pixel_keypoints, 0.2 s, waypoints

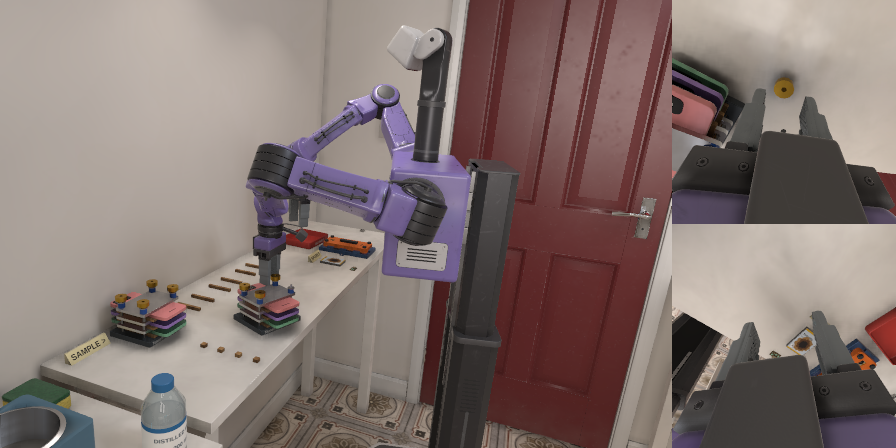R -117 -12 1508, -6 96 27, -50 -26 83, 60. L -182 147 1331, -6 96 26, 37 -22 90, 40. Base. Camera 566, 6 -96 -27

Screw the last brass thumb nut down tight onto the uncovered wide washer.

R463436500467498500456488500 L434518501438575501428586501 B500500500
